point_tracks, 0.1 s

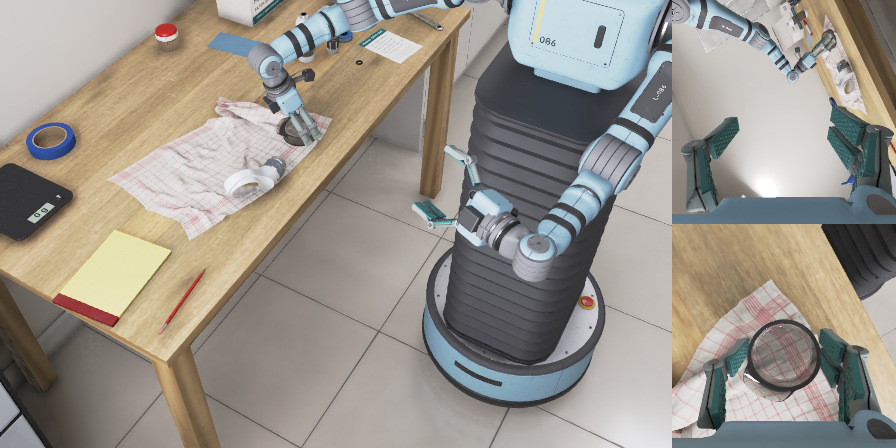R -82 -239 1802, 32 51 80, 49 64 -60, 85. L 176 -81 1308, -62 -59 52, -35 80 49, 108. Camera 1946, -2 -68 -74
0: (283.2, 93.2, 1.706)
1: (291.8, 113.3, 1.833)
2: (311.6, 137.5, 1.770)
10: (483.6, 216.4, 1.245)
11: (420.0, 206.3, 1.339)
12: (449.9, 146.2, 1.277)

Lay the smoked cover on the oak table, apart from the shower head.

0: (283.1, 94.0, 1.707)
1: (292.6, 115.1, 1.832)
2: (310.6, 137.1, 1.775)
10: (483.7, 216.6, 1.245)
11: (420.0, 206.4, 1.339)
12: (450.0, 146.4, 1.276)
